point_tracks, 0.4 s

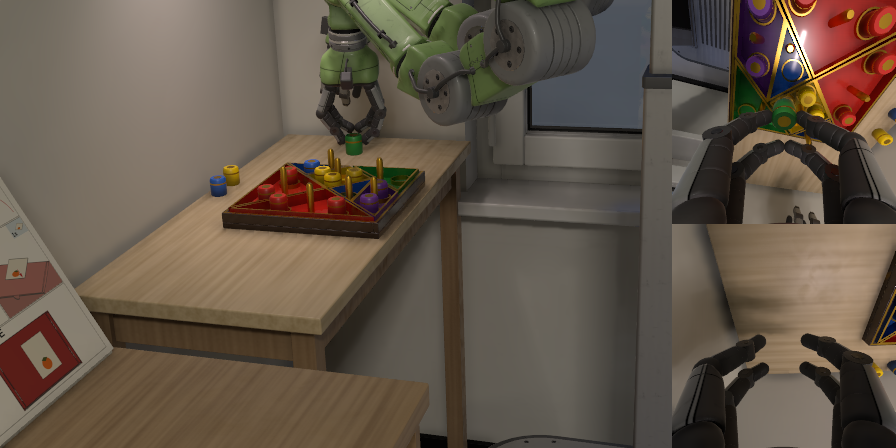R 12 -244 2077, -10 91 40, -35 34 -87, 38, tips 18 -27 147, 18 27 147, -18 26 146, -18 -27 146. L 30 -150 1822, 7 86 50, -99 2 11, 22, tips 18 19 146, 18 -19 146, -18 -7 142, -18 8 142. Base. Camera 1340, -6 -94 -34
0: (348.3, 28.1, 2.029)
1: (346.7, 87.9, 2.102)
2: (335.9, 95.4, 2.051)
3: (0.018, -0.027, 0.147)
4: (0.018, 0.027, 0.147)
5: (-0.018, 0.026, 0.146)
6: (-0.018, -0.027, 0.146)
10: (348.4, 61.6, 1.762)
11: (340.3, 130.9, 1.825)
12: (366.1, 130.3, 1.820)
13: (0.018, 0.019, 0.146)
14: (0.018, -0.019, 0.146)
15: (-0.018, -0.007, 0.142)
16: (-0.018, 0.008, 0.142)
base: (0.000, 0.000, 0.000)

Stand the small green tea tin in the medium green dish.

0: (348.3, 28.1, 2.029)
1: (346.6, 87.9, 2.102)
2: (335.9, 95.4, 2.051)
3: (0.018, -0.028, 0.147)
10: (390.3, 65.6, 1.800)
11: (389.3, 132.8, 1.864)
12: (405.2, 133.2, 1.855)
13: (0.018, 0.009, 0.143)
14: (0.018, -0.005, 0.141)
15: (-0.018, -0.006, 0.141)
16: (-0.018, 0.008, 0.141)
